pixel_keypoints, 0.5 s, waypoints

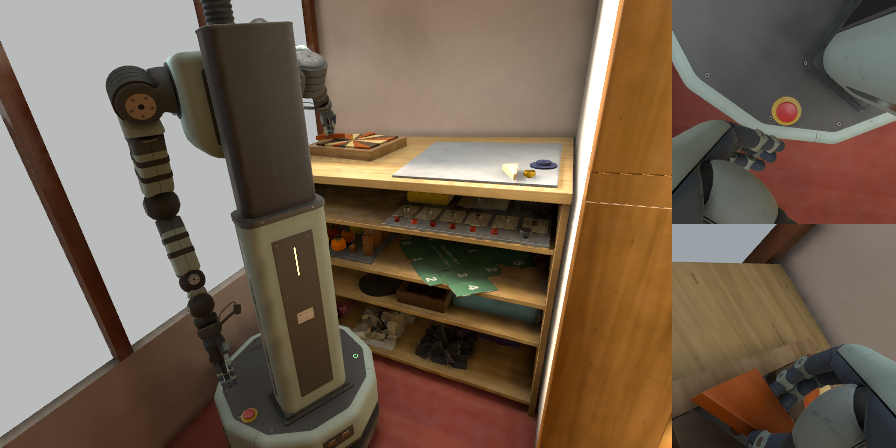R -30 -379 1514, 12 91 40, 31 -42 86, 27, tips 12 19 104, 20 59 105, 5 57 105, -9 36 46. L -279 400 963, 52 62 -58, 11 -73 -68, 81, tips 13 10 103, 18 -89 104, 3 -90 105, -11 -90 102. Base. Camera 1144, -10 -91 -40

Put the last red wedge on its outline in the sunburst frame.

R489321501491367506494364498t501512498i499493498m501495499r500500500 L380668500394709500397734500 B500500500
